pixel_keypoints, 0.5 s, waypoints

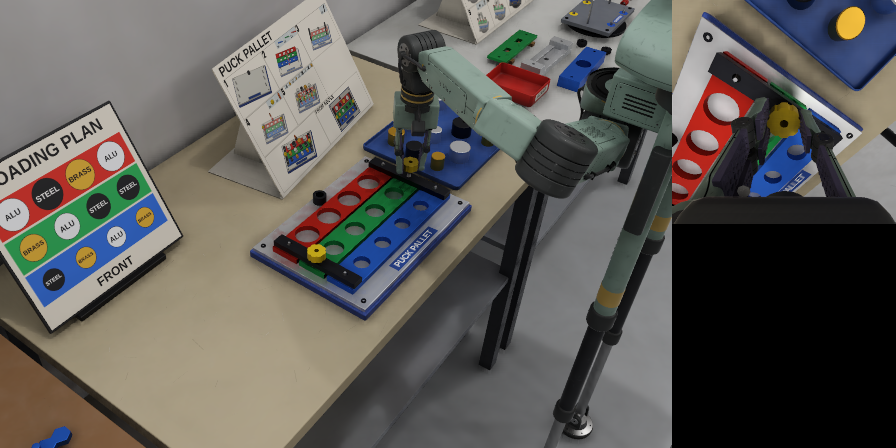R 152 -129 1511, -1 75 66, 100 3 -1, 30. Base. Camera 985, 1 -75 -66

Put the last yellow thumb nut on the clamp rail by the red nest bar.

R577338506563412505582413505 B500500500
